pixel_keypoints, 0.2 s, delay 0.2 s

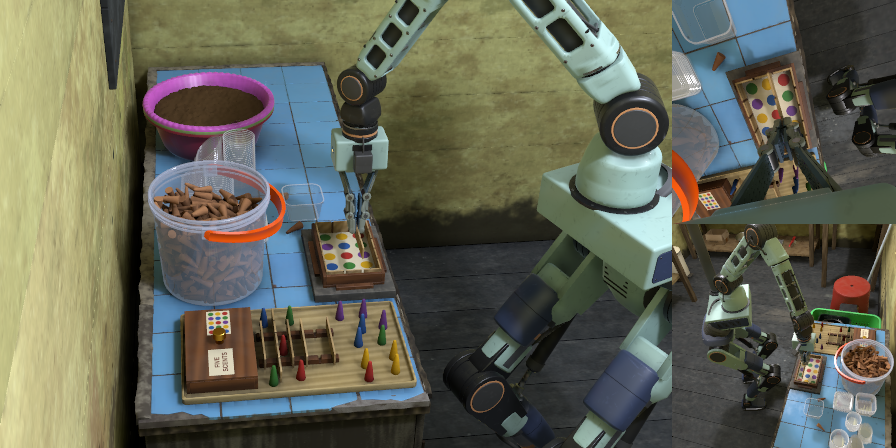R 38 -4 1865, -2 86 51, 99 -5 14, 2. Base. Camera 1109, 3 -84 -54

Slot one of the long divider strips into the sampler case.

R521413501514498501523498501 B500500500
